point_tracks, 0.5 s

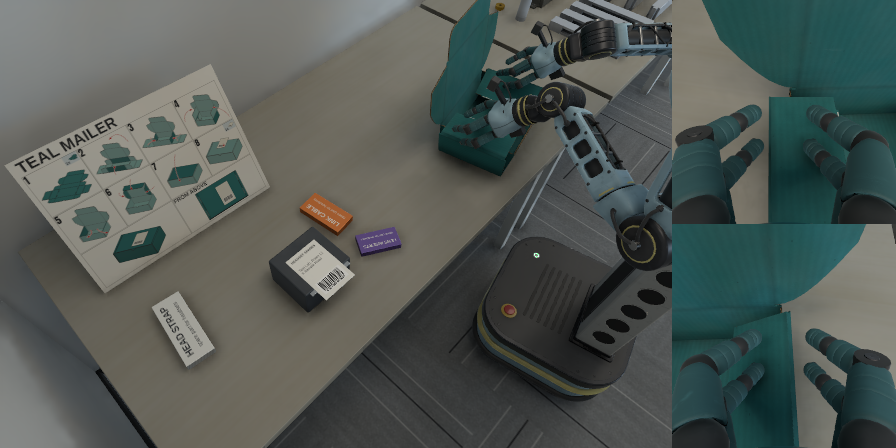R 444 -388 1215, -59 6 81, 57 -67 47, 38, tips 18 -28 131, 19 27 131, -19 27 131, -19 -28 131. L 301 -220 1083, -58 6 81, 58 -66 47, 39, tips 19 28 131, 19 -28 131, -19 -28 131, -19 27 131. Base. Camera 1619, -1 -58 -81
0: (553.5, 55.3, 1.118)
1: (503.9, 77.6, 1.201)
2: (513.1, 65.7, 1.229)
3: (0.018, -0.028, 0.131)
4: (0.019, 0.027, 0.131)
5: (-0.019, 0.027, 0.131)
6: (-0.019, -0.028, 0.131)
10: (513.3, 113.4, 0.986)
11: (472.4, 119.2, 1.097)
12: (460.7, 134.0, 1.069)
13: (0.019, 0.028, 0.131)
14: (0.019, -0.028, 0.131)
15: (-0.019, -0.028, 0.131)
16: (-0.019, 0.027, 0.131)
base: (0.000, 0.000, 0.000)

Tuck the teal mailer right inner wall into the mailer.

0: (565.7, 22.6, 1.121)
1: (523.2, 62.0, 1.201)
2: (527.7, 48.5, 1.236)
3: (0.018, -0.031, 0.131)
4: (0.019, 0.031, 0.131)
5: (-0.019, 0.031, 0.131)
6: (-0.019, -0.032, 0.131)
10: (495.6, 118.6, 0.933)
11: (470.3, 133.0, 1.057)
12: (451.6, 147.9, 1.033)
13: (0.019, 0.030, 0.131)
14: (0.019, -0.031, 0.131)
15: (-0.019, -0.031, 0.131)
16: (-0.019, 0.032, 0.131)
